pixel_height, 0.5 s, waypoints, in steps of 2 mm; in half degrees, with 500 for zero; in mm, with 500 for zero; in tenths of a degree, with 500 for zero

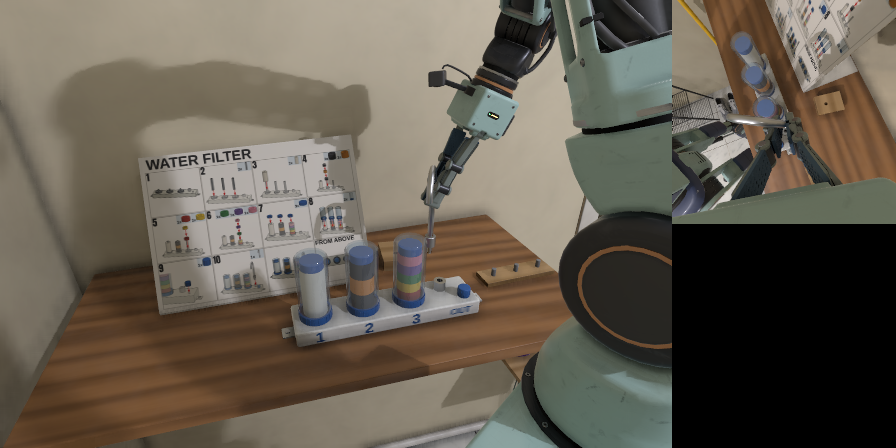R 150 293 647, -43 90 -4, -9 0 100, 8. Base. Camera 1367, -2 47 88, 100 5 0

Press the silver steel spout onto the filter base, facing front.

R438204529500456500492 B500500500
